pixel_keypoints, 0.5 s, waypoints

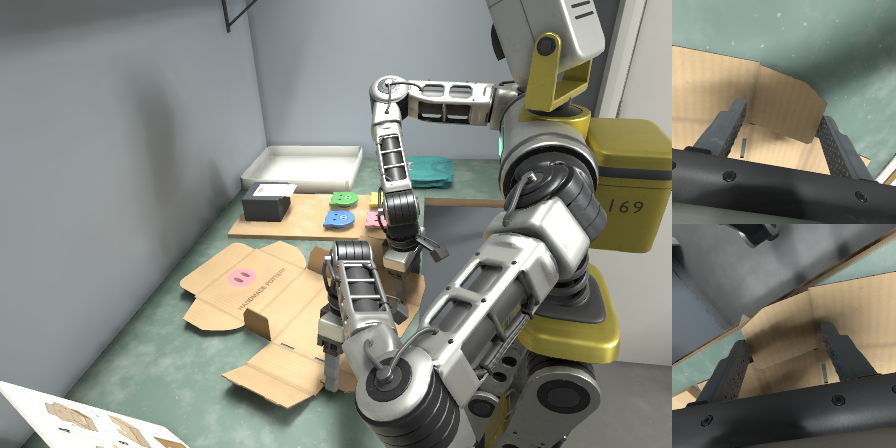R 158 126 975, 17 75 64, -48 63 -60, 71. L 14 253 770, -5 94 33, -51 26 -82, 71. Base. Camera 643, -6 -87 -50

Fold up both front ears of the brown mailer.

R575520549580576526566606518 L498666466491768512515711492 B500500500
